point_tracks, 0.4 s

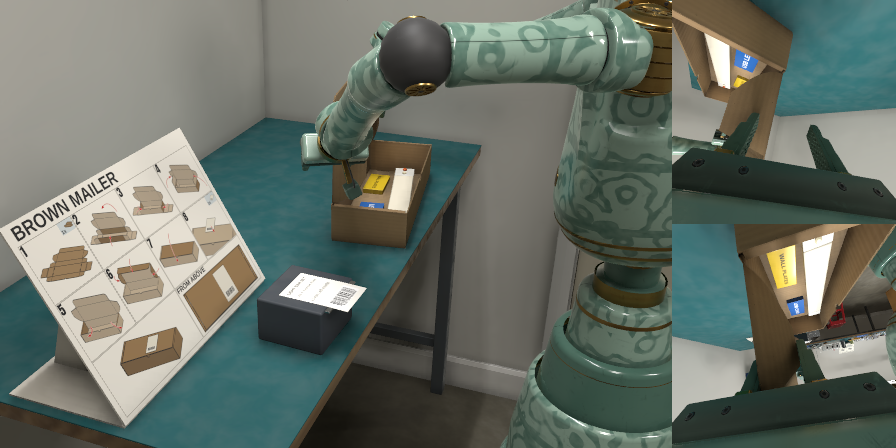R 80 -253 1730, -22 86 -47, 97 12 -23, 35. L -17 -112 1431, -14 17 97, -99 6 -16, 67. Base. Camera 688, 1 -90 -43
0: (381.3, 68.0, 1.787)
1: (359.1, 108.1, 1.736)
2: (383.1, 110.3, 1.724)
10: (335.1, 144.2, 1.314)
11: (302.1, 163.2, 1.425)
12: (349.0, 160.8, 1.438)
base: (0.000, 0.000, 0.000)

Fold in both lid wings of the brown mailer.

0: (381.2, 68.3, 1.786)
1: (359.4, 108.7, 1.736)
2: (382.8, 110.7, 1.724)
10: (332.7, 141.0, 1.324)
11: (314.4, 158.9, 1.441)
12: (345.9, 158.5, 1.444)
